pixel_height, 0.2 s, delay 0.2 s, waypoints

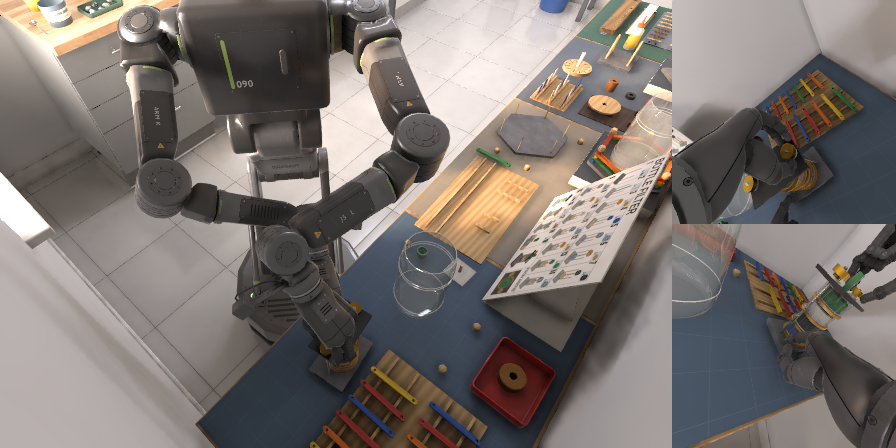R -24 882 428, 5 98 -19, 23 -20 -95, 0, tips 32 78 95, 29 109 122, 6 40 64, -10 37 59, -22 37 54. L -29 724 274, -1 100 -1, -74 0 67, 29, tips 14 -25 124, 24 -69 125, 7 -69 125, -10 -40 64, -22 -39 57. Base. Camera 893, -1 79 61, 100 2 0

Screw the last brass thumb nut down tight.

R331308005503500501500t500500500i499491503m500500501r500500500l500500501 L326346169500457499499t500500500i500500500m500500500r500500501l500500502 B501500500
